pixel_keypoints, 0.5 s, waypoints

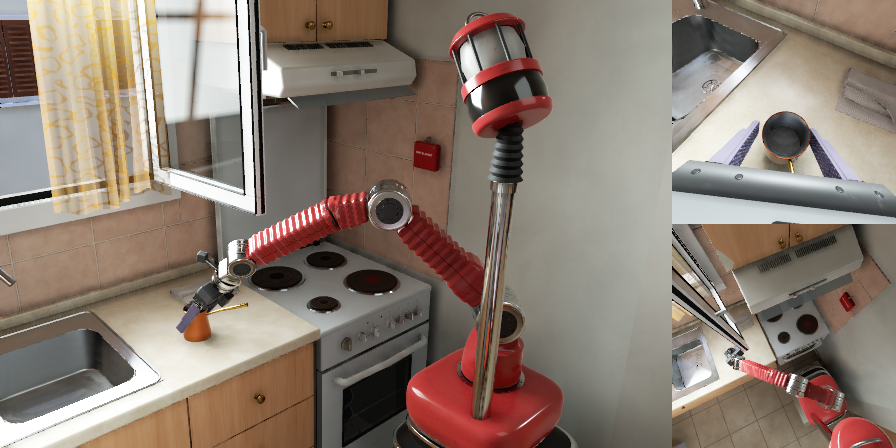R -398 267 1672, -57 65 50, 43 -28 86, 90. Camera 860, 1 -94 -33

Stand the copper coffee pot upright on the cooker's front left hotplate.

R377603500349650510365633491
